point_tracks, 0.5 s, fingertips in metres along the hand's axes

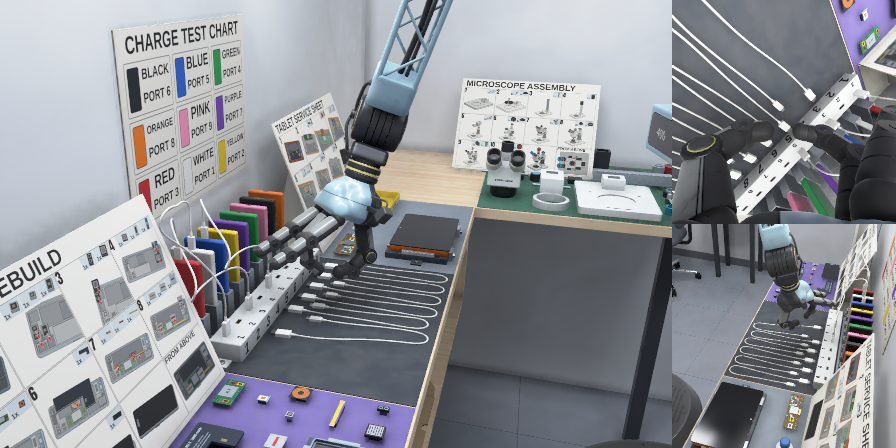R -16 89 1130, -33 94 11, -80 -21 -56, 21, tips 0 -24 158, 30 123 159, 0 21 160, -30 123 158. Base. Camera 574, 1 -93 -36
0: (348.2, 209.2, 1.117)
1: (335.1, 275.7, 1.142)
2: (316.0, 271.7, 1.119)
3 thumb: (0.000, -0.024, 0.158)
4 index: (0.030, 0.123, 0.159)
5 middle: (0.000, 0.021, 0.160)
6 ring: (-0.030, 0.123, 0.158)
base: (0.000, 0.000, 0.000)

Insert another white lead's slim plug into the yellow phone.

0: (340.5, 218.4, 1.102)
1: (329.8, 282.6, 1.143)
2: (315.6, 284.6, 1.110)
4 index: (0.030, 0.125, 0.156)
6 ring: (-0.030, 0.125, 0.157)
